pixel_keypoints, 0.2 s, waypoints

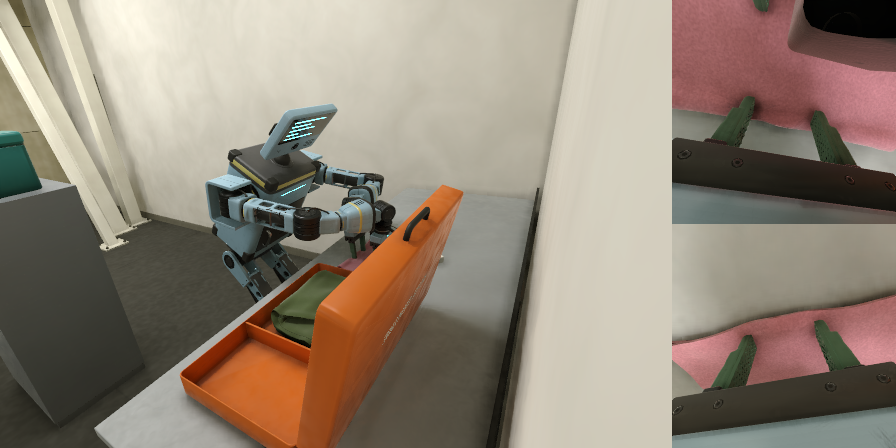R 180 137 1348, -1 90 43, -54 36 -76, 68. L 98 119 1399, 15 93 33, -55 36 -76, 66. Base. Camera 678, -7 -92 -39

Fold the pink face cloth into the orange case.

R545510501546543497539555504 L518502501518546504526536497 B500500500
